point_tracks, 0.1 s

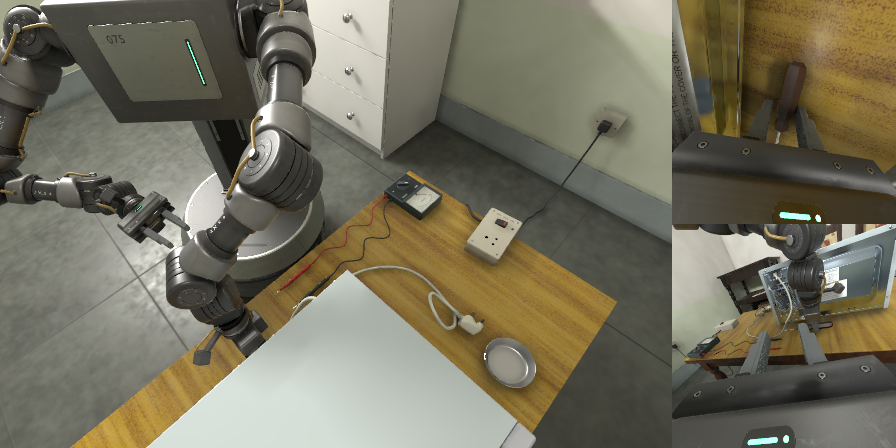R -356 23 785, 84 42 -34, -53 73 -42, 40. L -154 291 764, 33 76 57, -60 -29 74, 33. Camera 801, -6 -58 -81
0: (139.1, 211.5, 0.826)
1: (184.3, 223.5, 0.798)
2: (164.7, 243.8, 0.772)
10: (236.8, 324.9, 0.696)
11: (258.2, 351.1, 0.783)
12: (269.3, 365.3, 0.744)

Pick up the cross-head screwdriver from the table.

10: (236.9, 325.0, 0.696)
11: (258.2, 351.2, 0.783)
12: (269.3, 365.4, 0.744)
